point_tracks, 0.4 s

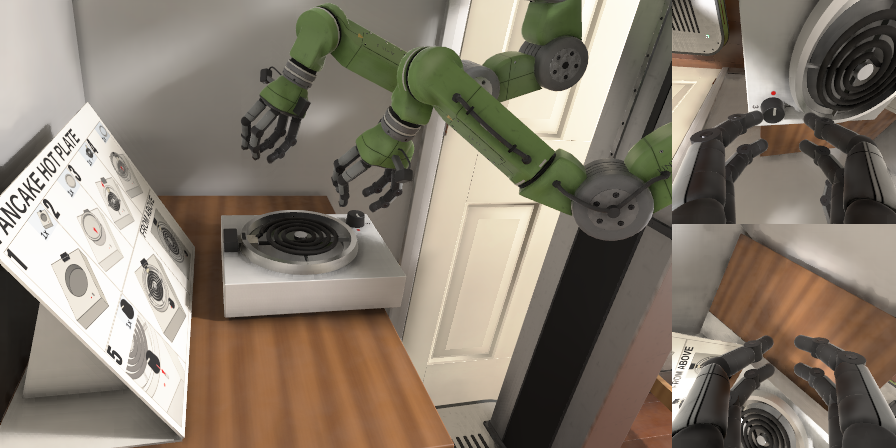R -150 -145 948, -50 80 33, 59 3 81, 22, tips 19 -19 147, 18 20 146, -18 19 147, -18 -19 146. L 38 -51 867, -39 66 64, -90 -12 -43, 44, tips 18 29 147, 18 -31 147, -18 -27 146, -18 27 147. Base. Camera 1315, 10 -89 -44
0: (287.3, 94.4, 0.908)
1: (250.7, 147.0, 0.930)
2: (266.2, 150.4, 0.965)
3: (0.019, -0.019, 0.147)
4: (0.018, 0.020, 0.146)
5: (-0.018, 0.019, 0.147)
6: (-0.018, -0.019, 0.146)
10: (387.1, 143.3, 0.789)
11: (340.1, 191.8, 0.853)
12: (371.6, 196.9, 0.880)
13: (0.018, 0.029, 0.147)
14: (0.018, -0.031, 0.147)
15: (-0.018, -0.027, 0.146)
16: (-0.018, 0.027, 0.147)
base: (0.000, 0.000, 0.000)

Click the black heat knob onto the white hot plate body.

0: (277.4, 100.9, 0.853)
1: (242.0, 158.0, 0.883)
2: (257.6, 158.2, 0.918)
5: (-0.018, 0.020, 0.146)
10: (406.2, 136.7, 0.710)
11: (350.3, 193.9, 0.759)
12: (382.7, 202.5, 0.787)
14: (0.018, -0.029, 0.147)
15: (-0.018, -0.028, 0.146)
16: (-0.018, 0.028, 0.147)
